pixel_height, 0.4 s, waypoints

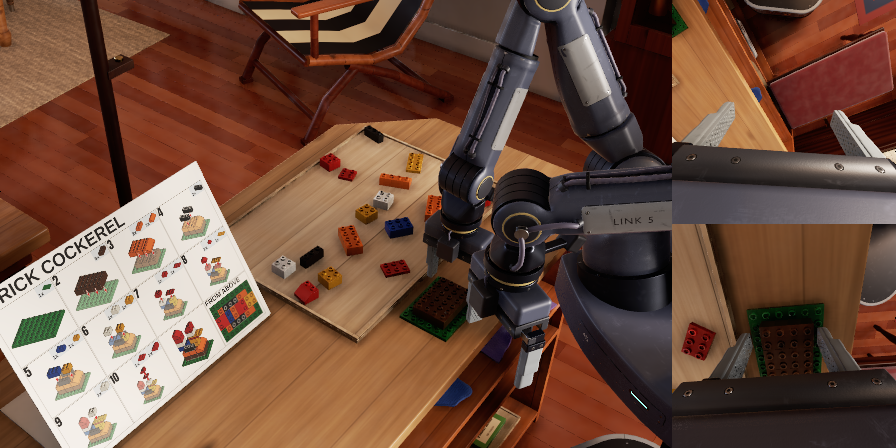R 216 1040 1111, 0 100 0, 80 0 -60, 74. L 215 816 751, 0 100 0, 38 0 -92, 110. Base. Camera 1084, 1 64 77, 100 -1 0

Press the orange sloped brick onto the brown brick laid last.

R424213067500479500500 L497343268500500500500 B500500500
